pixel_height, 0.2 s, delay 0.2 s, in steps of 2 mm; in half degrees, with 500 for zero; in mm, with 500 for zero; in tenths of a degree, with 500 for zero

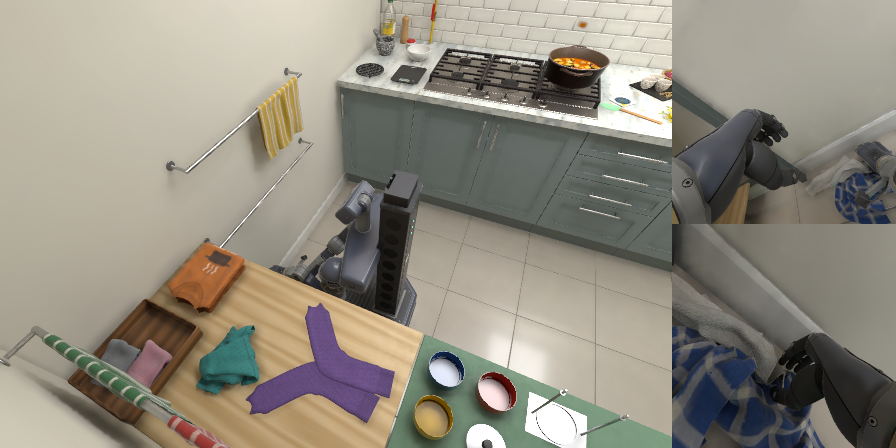R -438 1866 1109, -20 98 7, -91 -21 34, 36, tips 15 22 125, 21 72 126, 4 73 126, -13 73 122, -27 75 110. L -393 1486 960, -29 95 13, 87 31 -39, 52, tips 15 -13 125, 21 -80 125, 4 -80 125, -13 -80 122, -27 -83 109. Base. Camera 1899, -4 75 66, 100 6 0

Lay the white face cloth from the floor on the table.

R283289017500500500489t500506500i500494500m500494500r500494500l500497500 L276276207500500500501t500500500i500500500m500500500r500500500l500500500
